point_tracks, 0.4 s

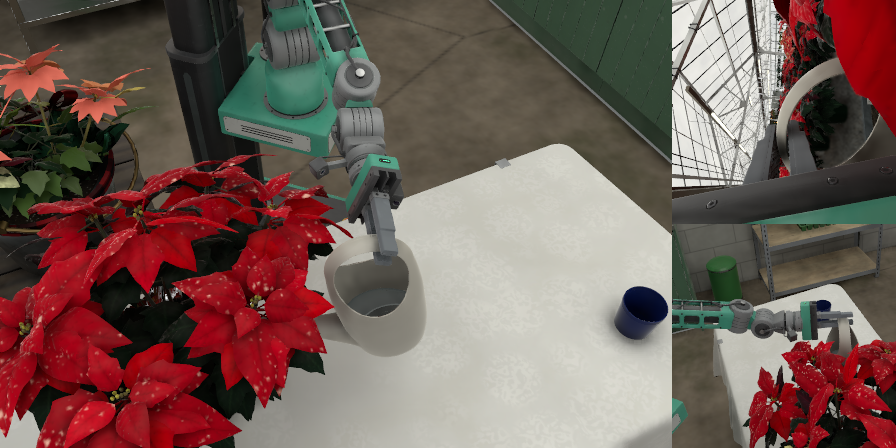R 71 40 938, 12 77 -63, -32 63 71, 12. Camera 1163, -1 -64 -77
0: (371.4, 189.6, 1.013)
1: (388.6, 244.3, 0.926)
2: (380.3, 257.7, 0.949)

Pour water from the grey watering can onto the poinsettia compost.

0: (371.0, 188.6, 1.013)
1: (387.2, 245.7, 0.930)
2: (382.0, 254.3, 0.944)
